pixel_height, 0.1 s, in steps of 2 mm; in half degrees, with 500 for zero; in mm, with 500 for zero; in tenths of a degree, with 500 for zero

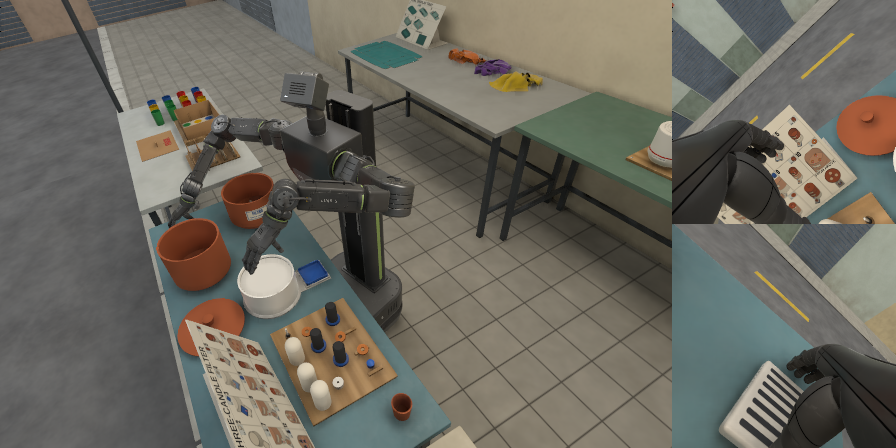R -805 1120 1322, 0 100 0, -92 0 -40, 81, tips 12 -15 101, 18 94 102, 3 94 103, -11 95 99, -23 89 85. L -279 764 745, 0 100 0, 84 0 54, 81, tips 13 10 103, 18 -89 104, 3 -90 105, -11 -90 102, -24 -88 86. Base. Camera 1858, -7 66 75, 99 11 0

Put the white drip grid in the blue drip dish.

R184226369500500500495t500513504i500488504m500488503r500489503l499495503 L264257547500500500500 B500500500
